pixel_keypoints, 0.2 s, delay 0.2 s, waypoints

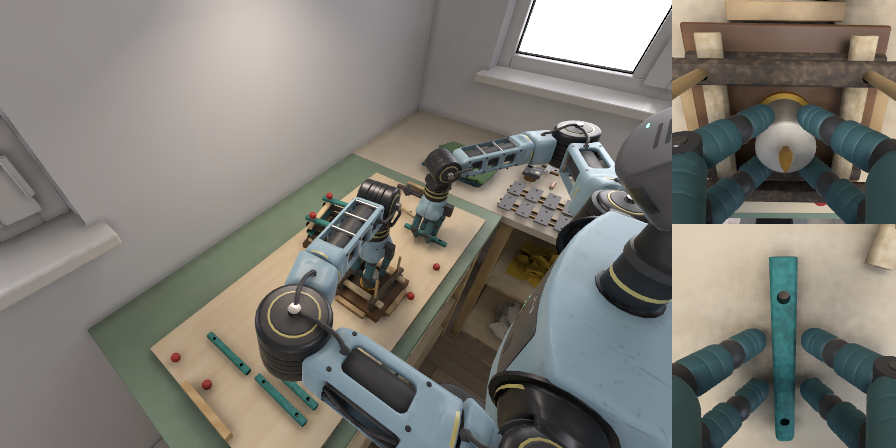R 254 24 922, 0 73 69, 64 -53 56, 20, tips 19 -18 131, 19 18 131, -19 19 131, -19 -18 131. L 81 115 765, 1 73 68, 64 -53 56, 12, tips 19 15 130, 19 -13 131, -19 -15 130, -19 17 131. Base. Camera 681, -1 -73 -69

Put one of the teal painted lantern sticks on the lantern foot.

R596463501585515506590508497t500507500i500493500m500492500r500509500 L537518500538563503528580496t500505500i500494500m500495500r500505500 B500500500
